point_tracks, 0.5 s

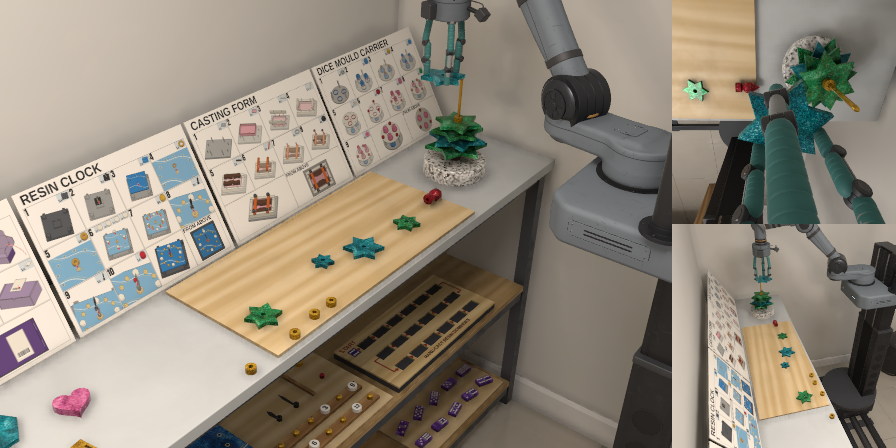R 254 -358 2064, -1 85 52, -10 -52 85, 66. Base. Camera 1075, 1 -85 -52
0: (446.4, 22.6, 2.001)
1: (446.2, 78.7, 2.027)
2: (438.7, 65.3, 2.100)
base: (0.000, 0.000, 0.000)

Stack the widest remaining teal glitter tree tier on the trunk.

0: (450.5, 17.6, 2.010)
1: (450.0, 73.2, 2.038)
2: (443.1, 60.8, 2.106)
